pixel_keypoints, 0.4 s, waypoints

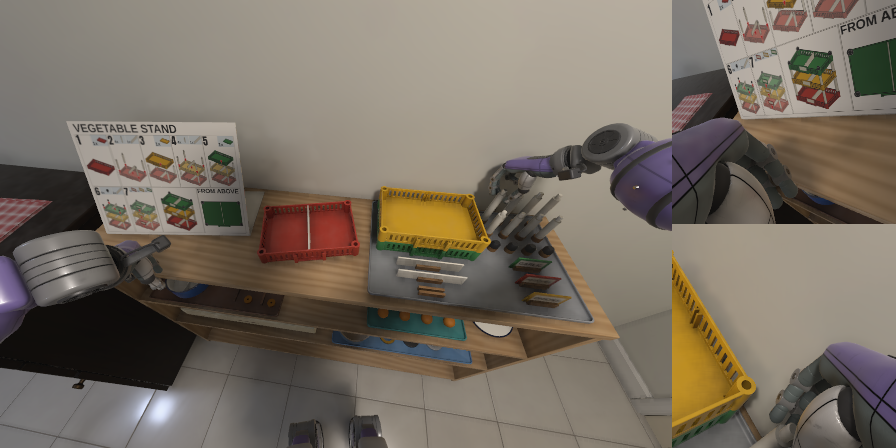R 445 -79 607, 0 64 76, -37 -71 60, 19, tips 15 30 124, 24 66 125, 7 63 125, -10 40 66. L -374 111 469, 0 65 76, 70 54 -46, 27, tips 15 -26 124, 24 -68 125, 6 -67 125, -10 -41 66. Base. Head -4 50. Camera 529, 0 -64 -76

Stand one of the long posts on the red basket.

R693398502669461506659450498t500502499i500494501m500496500r500500500 L277528500324591497316566503t500501500i500500500m500500500r500501500 B500500500 E500500
